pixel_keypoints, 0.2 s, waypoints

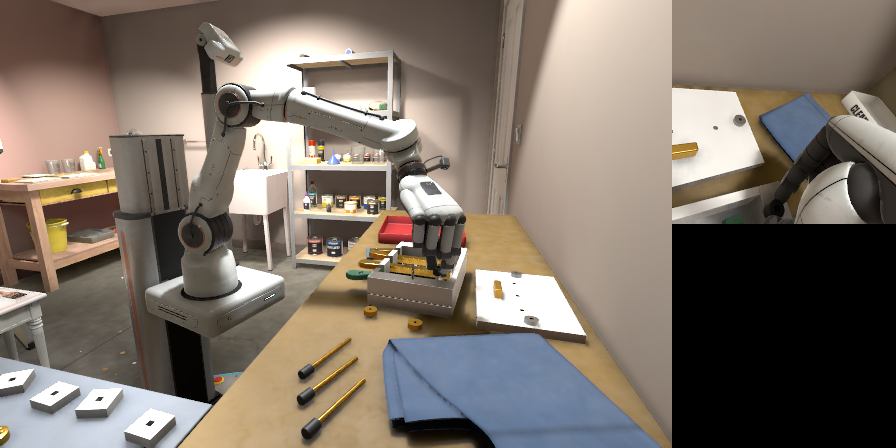R 219 88 800, 2 97 24, 35 22 -91, 6, tips 21 45 176, 22 83 178, 9 63 94, -14 58 83, -30 58 75. Base. Camera 385, -2 -97 -24

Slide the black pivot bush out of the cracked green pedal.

R603486482597566479603571486t501509498i501491497m500500497r499501498l500501499 B500500500
